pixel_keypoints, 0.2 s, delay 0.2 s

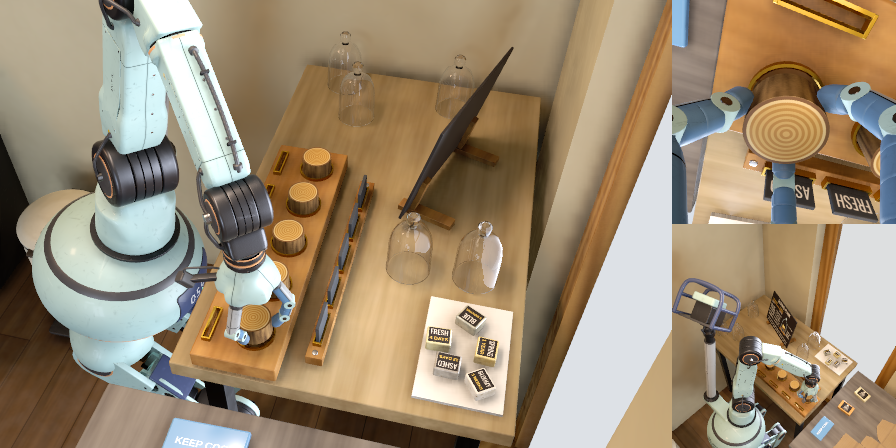R -129 152 1160, 0 69 72, 40 -66 63, 50, tips 0 -31 146, 29 17 147, -29 17 146. Base. Camera 1013, 0 -69 -72

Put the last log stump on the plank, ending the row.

R412575506409667510425629501t500514495i481491493m517491493 B500500500
